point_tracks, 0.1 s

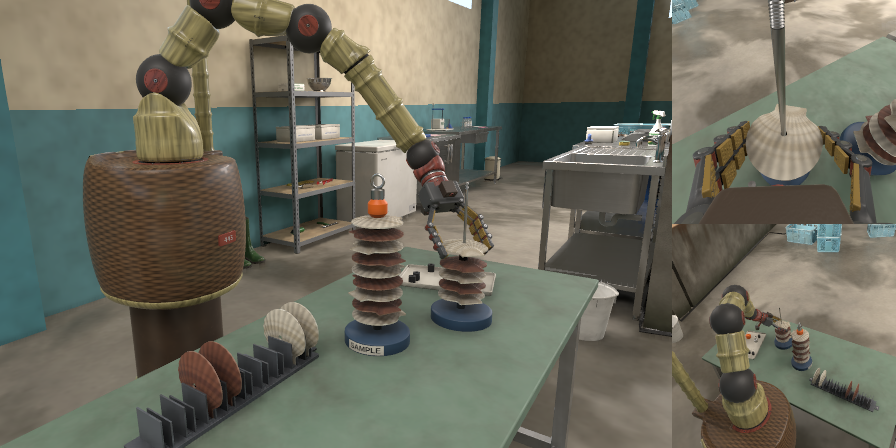R 293 59 1100, 26 84 -47, -93 9 -35, 103. Base. Camera 490, -2 -97 -24
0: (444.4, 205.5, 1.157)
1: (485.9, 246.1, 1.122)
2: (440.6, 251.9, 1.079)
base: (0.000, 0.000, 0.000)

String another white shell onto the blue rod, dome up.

0: (443.8, 210.8, 1.161)
1: (488.1, 250.9, 1.128)
2: (437.6, 257.8, 1.079)
